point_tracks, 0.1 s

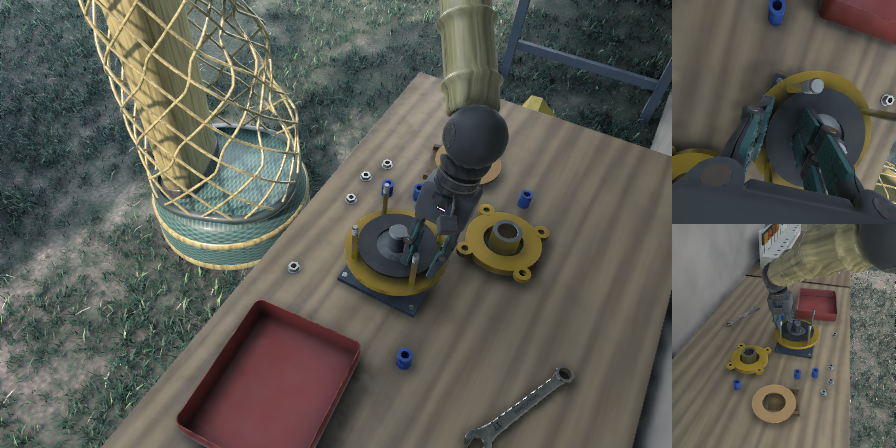R 146 51 899, -20 74 64, -85 -45 26, 34. Camera 815, 0 -64 -77
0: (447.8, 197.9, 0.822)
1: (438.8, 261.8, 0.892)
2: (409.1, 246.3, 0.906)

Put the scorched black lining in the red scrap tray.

0: (447.7, 198.3, 0.822)
1: (429.4, 257.4, 0.897)
2: (418.4, 251.7, 0.902)
